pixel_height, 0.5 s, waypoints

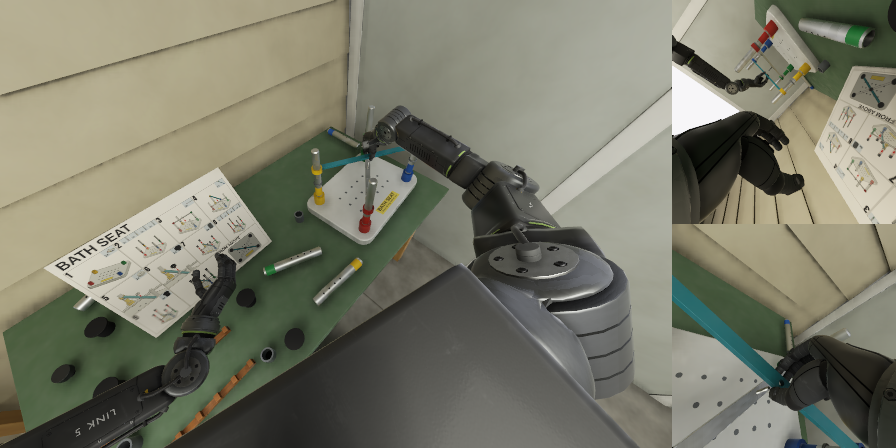R 116 506 637, 4 100 5, -34 -3 94, 13, tips 13 26 104, 20 51 105, 4 51 105, -9 36 47, -18 35 42. L -287 476 208, -60 -4 80, -80 -2 -60, 42, tips 13 -12 104, 18 -67 105, 4 -67 105, -10 -67 102, -23 -68 92. Base. Camera 712, 0 82 57, 100 0 0

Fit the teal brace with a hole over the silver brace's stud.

R367165159500500500487t502518494i498491497m500493497r501498501l501499501 L208266236500500500501t500500500i500500500m500500500r500500500l500500500 B500500500
